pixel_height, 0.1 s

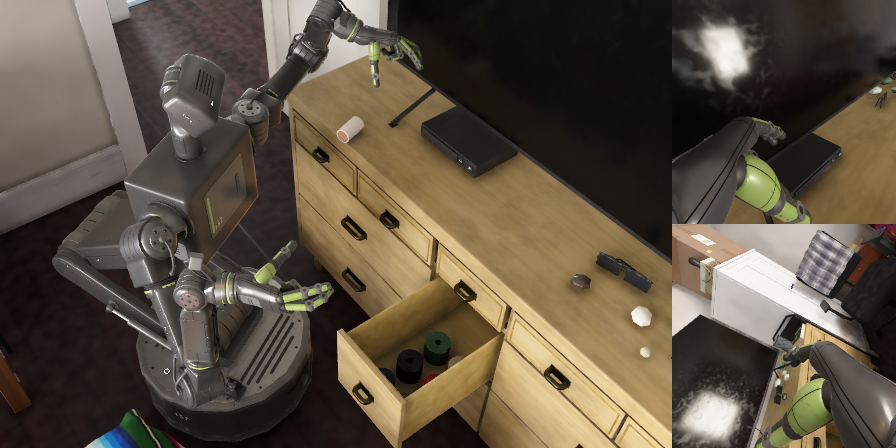R -69 1053 868, 83 -17 54, 55 8 -83, 96, tips 15 -12 123, 24 105 124, 6 106 125, -10 40 66, -21 39 60. L 132 1058 1478, 37 84 -39, -93 30 -22, 95, tips 15 8 124, 23 -102 125, 6 -102 125, -10 -40 66, -21 -39 59. Camera 1650, -1 73 68, 100 2 0

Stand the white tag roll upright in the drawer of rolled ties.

R307267597500500500500t500500500i500500500m499500500r500500500l500500500 L390074576507512510501t500500500i500500500m500500500r500500500l500500500
